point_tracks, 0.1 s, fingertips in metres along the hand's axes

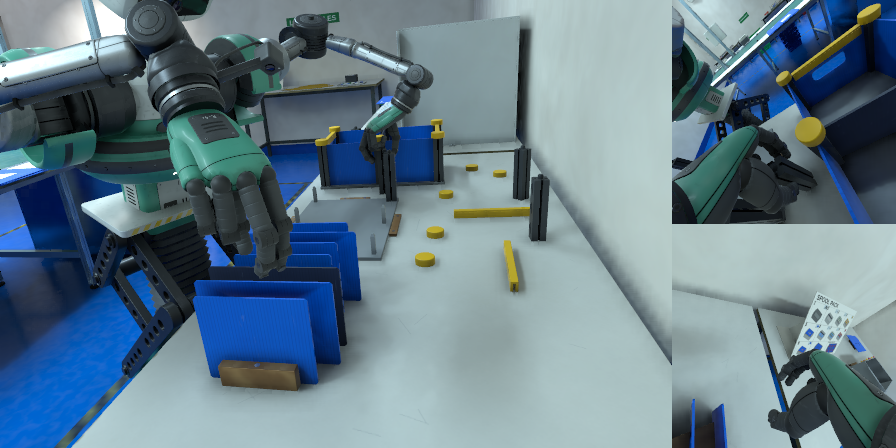R -76 25 449, 11 93 36, 55 24 -80, 42, tips 15 18 125, 24 75 125, 6 76 126, -10 40 66, -21 39 60. L 122 -177 1240, 10 93 37, 99 -7 -11, 35, tips 15 -22 124, 23 -72 125, 6 -73 125, -10 -40 66, -22 -39 60. Base. Camera 1184, -10 -93 -35
0: (232.2, 123.7, 0.407)
1: (242.7, 240.5, 0.474)
2: (269.4, 259.2, 0.425)
3 thumb: (0.015, 0.018, 0.125)
4 index: (0.024, 0.075, 0.125)
5 middle: (0.006, 0.076, 0.126)
6 ring: (-0.010, 0.040, 0.066)
7 little: (-0.021, 0.039, 0.060)
10: (378.0, 110.3, 1.196)
11: (391.5, 155.4, 1.237)
12: (370.6, 157.1, 1.243)
13 thumb: (0.015, -0.022, 0.124)
14 index: (0.023, -0.072, 0.125)
15 middle: (0.006, -0.073, 0.125)
16 ring: (-0.010, -0.040, 0.066)
17 little: (-0.022, -0.039, 0.060)
base: (0.000, 0.000, 0.000)

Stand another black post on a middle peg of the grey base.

0: (232.2, 123.7, 0.407)
1: (242.7, 240.5, 0.474)
2: (269.5, 259.2, 0.425)
10: (377.9, 110.1, 1.196)
11: (391.1, 155.2, 1.237)
12: (370.9, 156.9, 1.243)
13 thumb: (0.015, -0.024, 0.124)
14 index: (0.023, -0.069, 0.125)
15 middle: (0.006, -0.070, 0.125)
17 little: (-0.021, -0.039, 0.060)
